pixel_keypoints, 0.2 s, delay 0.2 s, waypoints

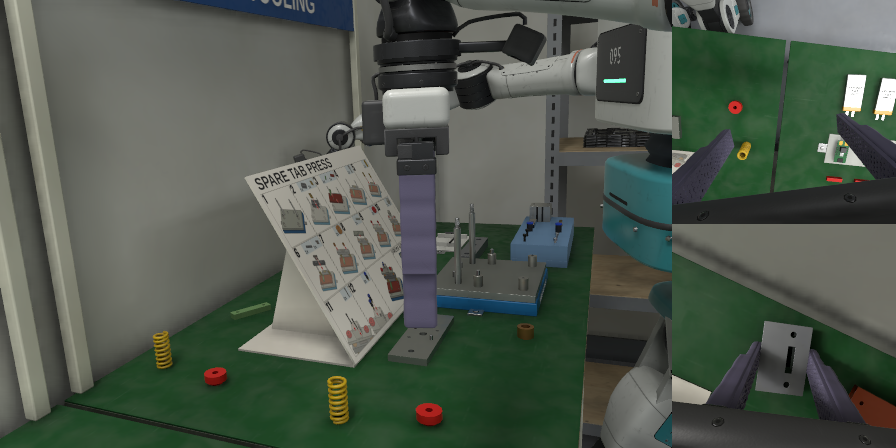R -26 56 1347, -15 96 24, 13 -22 97, 55. L 75 51 516, 5 97 22, -16 23 -96, 128. Base. Camera 370, -6 -97 -22

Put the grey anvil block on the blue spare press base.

R495455498485536502489526495 L581380500583632500586549500 B500500500
